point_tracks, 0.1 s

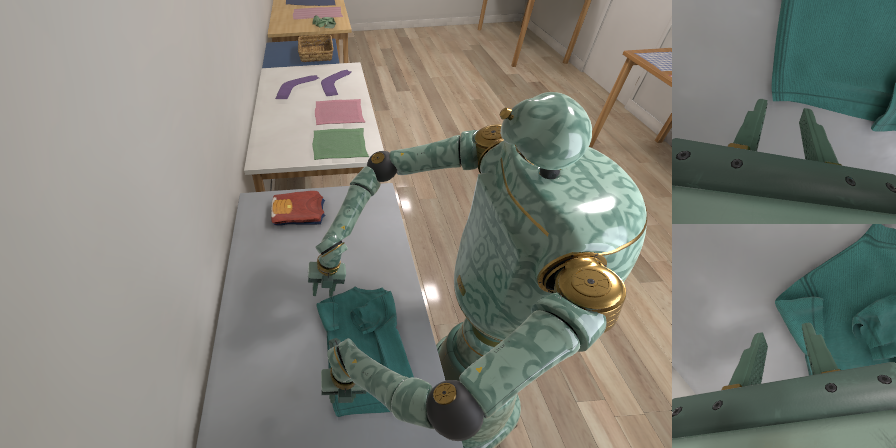R -42 217 1258, -14 72 68, 99 6 14, 41. L 16 457 1035, -4 72 70, 100 -1 7, 38. Base. Camera 1135, -4 -71 -70
0: (326.7, 266.7, 1.176)
1: (312.5, 290.4, 1.253)
2: (331.4, 291.1, 1.262)
10: (343.4, 376.1, 0.952)
11: (351.9, 396.0, 1.037)
12: (329.8, 396.8, 1.033)
base: (0.000, 0.000, 0.000)

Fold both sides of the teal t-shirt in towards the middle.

0: (326.9, 266.4, 1.176)
1: (312.7, 290.2, 1.253)
2: (331.6, 290.8, 1.262)
10: (343.7, 375.7, 0.952)
11: (352.2, 395.7, 1.037)
12: (330.1, 396.5, 1.033)
base: (0.011, 0.000, 0.000)
